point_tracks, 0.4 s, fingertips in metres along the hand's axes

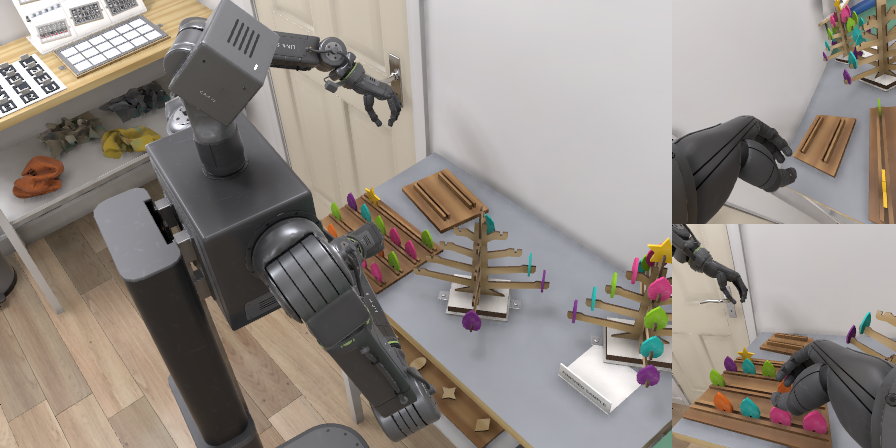R 44 27 1465, -19 9 98, 85 -48 21, 14, tips 11 28 104, 17 54 105, 3 55 105, -10 61 102, -23 63 92. L 112 -239 1626, 21 82 53, -97 10 23, 14, tips 10 -28 104, 18 -55 105, 3 -54 105, -10 -61 102, -23 -63 92. Base. Camera 1139, -13 -72 -69
0: (369.1, 231.3, 1.347)
1: (348.8, 240.0, 1.461)
2: (362.6, 232.1, 1.468)
3 thumb: (0.011, 0.028, 0.104)
4 index: (0.017, 0.054, 0.105)
5 middle: (0.003, 0.055, 0.105)
6 ring: (-0.010, 0.061, 0.102)
7 little: (-0.023, 0.063, 0.092)
10: (373.6, 72.7, 1.563)
11: (375.8, 121.8, 1.630)
12: (390.0, 119.9, 1.622)
13 thumb: (0.010, -0.028, 0.104)
14 index: (0.018, -0.055, 0.105)
15 middle: (0.003, -0.054, 0.105)
16 ring: (-0.010, -0.061, 0.102)
17 little: (-0.023, -0.063, 0.092)
base: (0.000, 0.000, 0.000)

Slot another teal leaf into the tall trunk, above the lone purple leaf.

0: (365.5, 232.9, 1.357)
1: (345.6, 241.5, 1.470)
2: (359.4, 233.6, 1.478)
16 ring: (-0.010, -0.062, 0.102)
17 little: (-0.023, -0.064, 0.092)
